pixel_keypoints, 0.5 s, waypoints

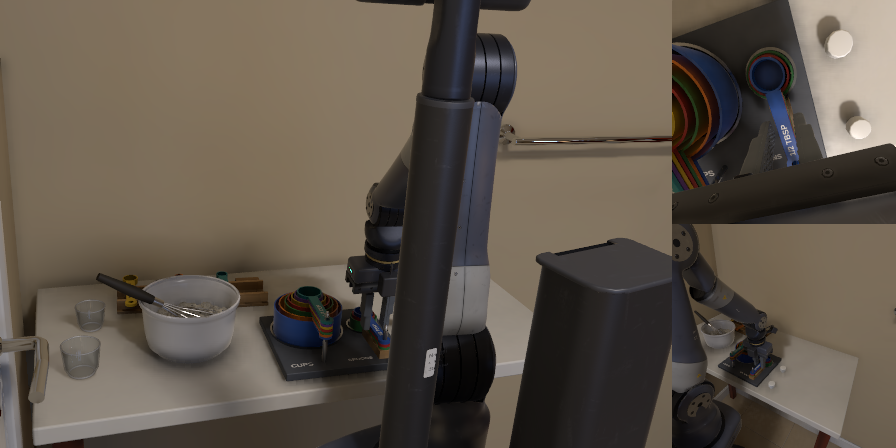R 67 167 1281, -10 89 45, 95 -5 31, 24. Base. Camera 1491, 7 -94 -35

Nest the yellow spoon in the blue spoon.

R539528494516621493545616495
